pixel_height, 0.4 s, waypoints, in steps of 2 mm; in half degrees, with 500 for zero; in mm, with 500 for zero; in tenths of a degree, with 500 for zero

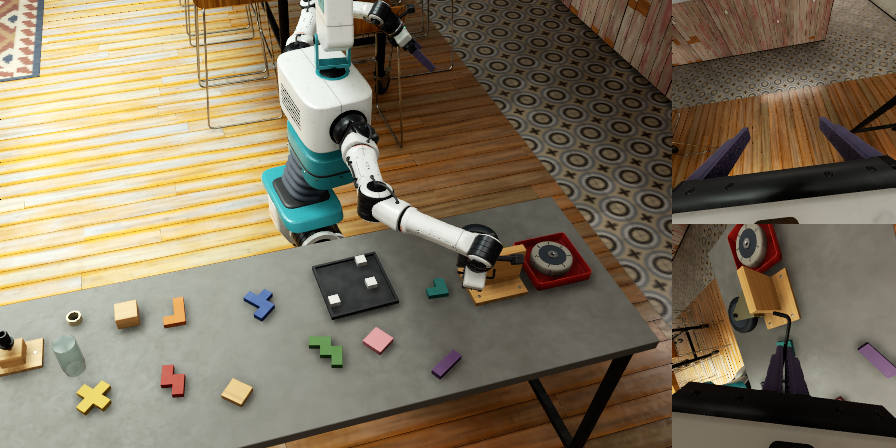R 340 1309 1148, 4 86 50, -21 50 -84, 5. L 313 1257 2121, 65 74 17, 25 0 -97, 128. Base. Camera 2342, 0 70 71, 100 0 0

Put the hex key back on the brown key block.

R467273516500499499496 L423056542501500500500 B375503472
